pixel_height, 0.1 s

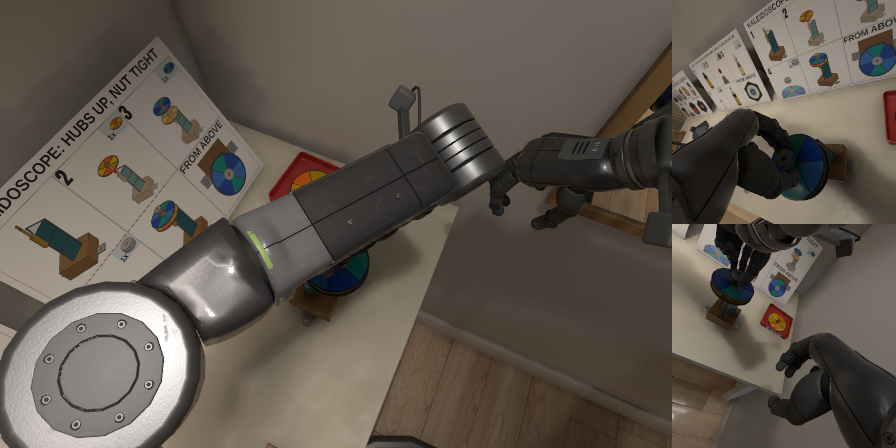R 232 449 267, 0 100 0, -83 0 56, 33, tips 15 23 124, 23 71 126, 6 70 125, -10 40 66, -22 39 60. L -4 485 234, 0 100 1, 99 0 14, 27, tips 15 -26 124, 24 -68 125, 7 -68 125, -10 -40 66, -22 -39 59. Base. Camera 691, -1 87 49, 100 1 0

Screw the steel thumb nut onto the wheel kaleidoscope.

R520212242500500500499t500500500i500500500m500500500r500499499l500500500 L335248207500480500501t500500500m500500500r500500500l501500499 B500500500
